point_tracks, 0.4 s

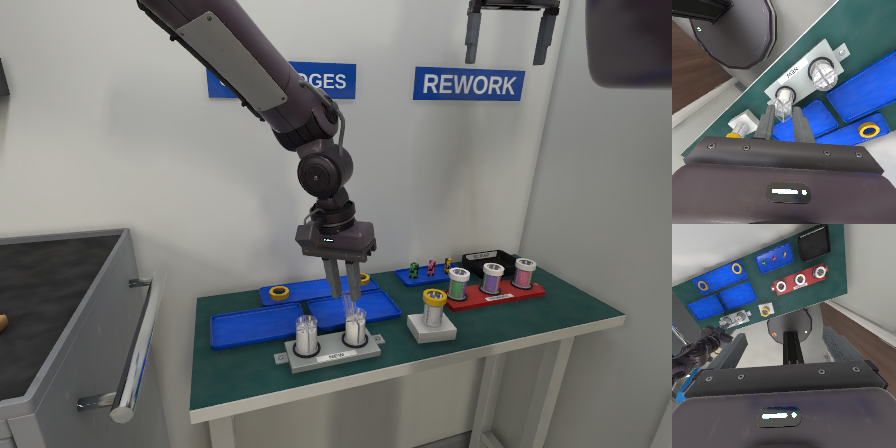R 287 -283 623, -2 94 34, 100 -1 8, 110. L 16 112 614, 15 91 38, -87 -6 49, 25. Base. Camera 439, 2 -94 -34
0: (517.7, -27.2, 0.583)
1: (467.3, 54.9, 0.618)
2: (541.2, 56.7, 0.628)
10: (334.0, 224.5, 0.568)
11: (333.1, 288.0, 0.625)
12: (356.8, 292.0, 0.603)
base: (0.000, 0.000, 0.000)

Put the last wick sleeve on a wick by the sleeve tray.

0: (517.6, -27.1, 0.583)
1: (467.3, 55.0, 0.619)
2: (541.1, 56.7, 0.629)
10: (334.2, 229.1, 0.572)
11: (333.8, 291.9, 0.629)
12: (356.3, 295.8, 0.608)
